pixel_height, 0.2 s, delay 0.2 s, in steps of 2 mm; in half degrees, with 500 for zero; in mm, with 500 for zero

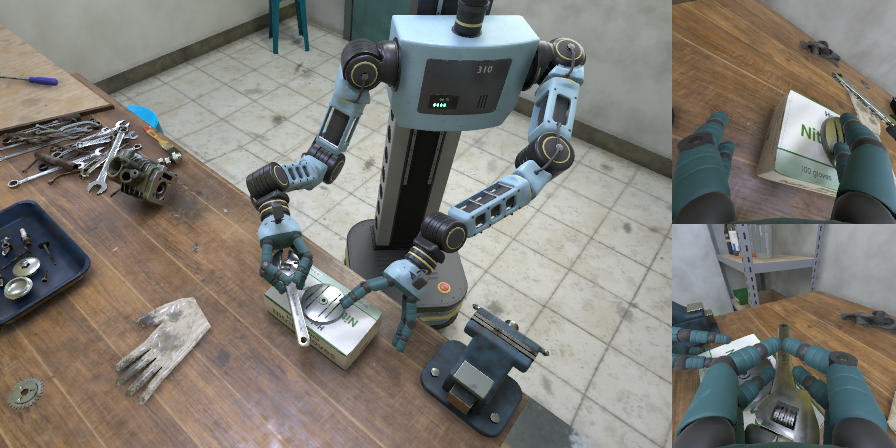R -63 704 488, 26 30 -92, -96 0 -27, 0, tips 19 -10 128, 19 6 127, -19 16 130, -19 -17 130. L 96 765 442, -61 51 -61, -79 -44 42, 112, tips 19 66 131, 19 -66 131, -19 -65 131, -19 66 131. Camera 1617, 2 74 67, 100 -3 0

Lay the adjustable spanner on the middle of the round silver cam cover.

R314285451500494500500t500501499i500500500m500488496r500512496 L372323421t500500500i500500500m500500500r500500500
